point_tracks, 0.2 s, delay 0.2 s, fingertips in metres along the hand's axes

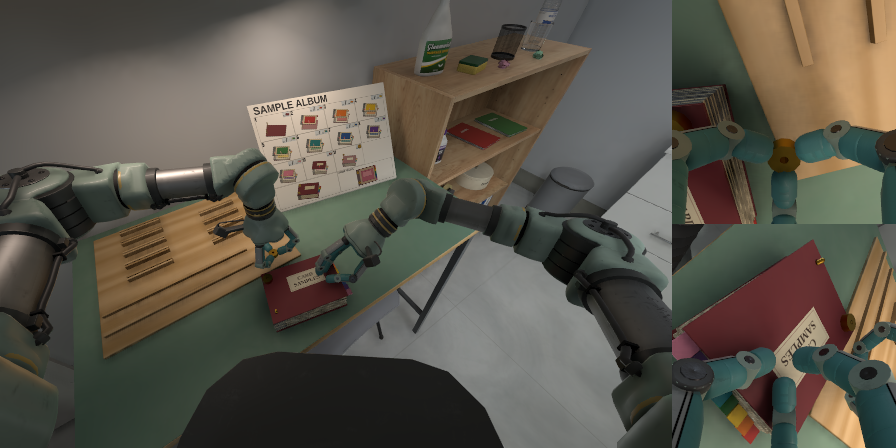R -21 105 582, -71 65 26, -63 -76 18, 16, tips 0 -16 146, 14 8 147, -14 8 147. L -150 75 641, 0 68 73, -73 -50 47, 17, tips 0 17 131, 15 -8 131, -14 -8 131. Base. Camera 560, 0 -69 -73
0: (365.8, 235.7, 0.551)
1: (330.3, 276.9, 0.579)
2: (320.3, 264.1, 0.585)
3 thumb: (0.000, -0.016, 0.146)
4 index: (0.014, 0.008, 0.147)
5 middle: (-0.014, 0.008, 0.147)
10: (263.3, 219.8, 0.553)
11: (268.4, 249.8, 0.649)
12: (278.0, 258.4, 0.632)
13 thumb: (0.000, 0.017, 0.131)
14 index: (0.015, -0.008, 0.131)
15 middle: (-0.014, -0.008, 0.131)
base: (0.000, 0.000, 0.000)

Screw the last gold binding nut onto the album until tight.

0: (365.9, 237.4, 0.554)
1: (331.8, 279.6, 0.582)
2: (319.9, 264.5, 0.590)
3 thumb: (0.000, -0.026, 0.149)
10: (259.9, 237.8, 0.468)
11: (267.1, 272.9, 0.558)
12: (276.5, 276.4, 0.552)
13 thumb: (0.000, 0.014, 0.130)
14 index: (0.011, -0.006, 0.129)
15 middle: (-0.010, -0.006, 0.129)
